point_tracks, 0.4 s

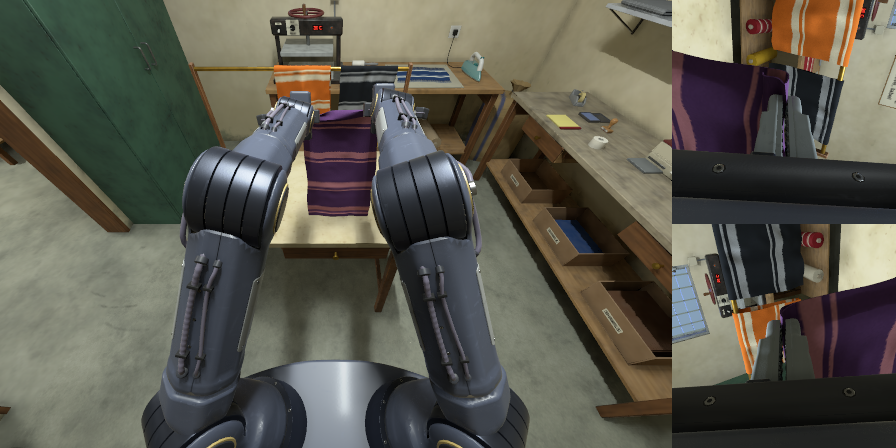R 114 -323 712, 1 -41 91, 0 91 41, 3. L -87 -313 726, 0 -41 91, 1 -91 -41, 2. Base. Head 0 50. Camera 1599, 0 -64 -77
0: (382.4, 108.8, 0.603)
1: (375.6, 104.7, 0.708)
2: (375.1, 113.6, 0.717)
10: (299.5, 115.6, 0.617)
11: (304.6, 110.6, 0.722)
12: (305.0, 119.1, 0.731)
base: (0.000, 0.000, 0.000)
head: (0.000, 0.872)

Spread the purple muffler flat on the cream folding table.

0: (376.7, 104.3, 0.635)
1: (371.0, 101.3, 0.740)
2: (370.5, 110.9, 0.750)
10: (298.1, 111.2, 0.649)
11: (303.2, 107.5, 0.755)
12: (303.6, 116.4, 0.764)
head: (0.002, 0.871)
